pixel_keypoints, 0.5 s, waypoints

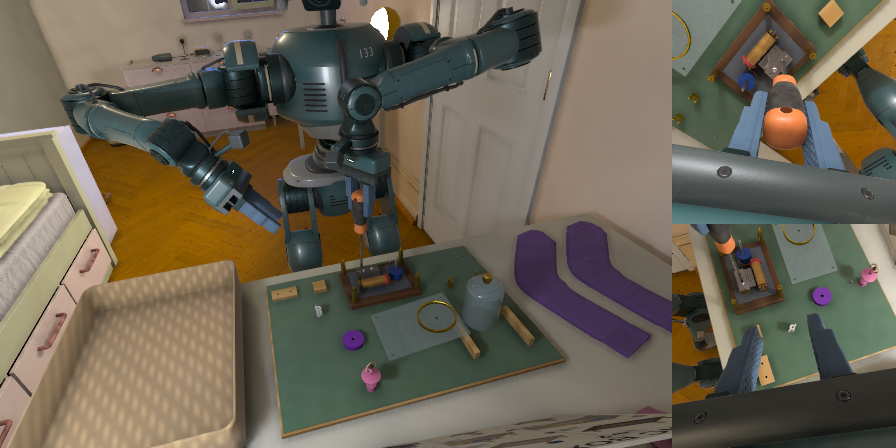R -113 -8 674, 73 60 32, 7 41 -91, 41. L 49 -35 742, 5 84 55, -69 -36 62, 30. Base. Camera 590, -7 -84 -55

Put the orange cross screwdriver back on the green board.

R402399499442477500456472506 L523352448519442440527446468
